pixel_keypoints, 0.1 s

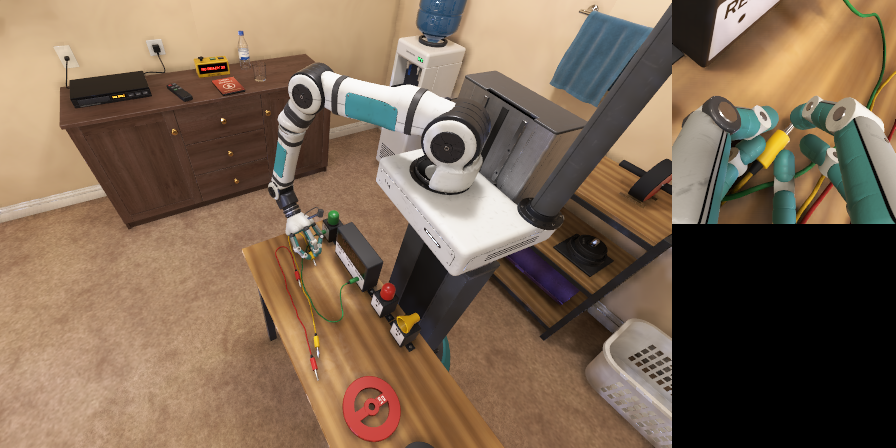R -82 103 1127, 43 90 10, -88 44 -17, 27, tips 0 -21 147, 21 -7 147, 12 18 147, -13 18 147, -22 -8 147. Base. Camera 931, 6 -68 -73

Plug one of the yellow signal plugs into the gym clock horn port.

R461503487485541492471554488t500500500i500500500m500500500r494496500l499505500 B500500500
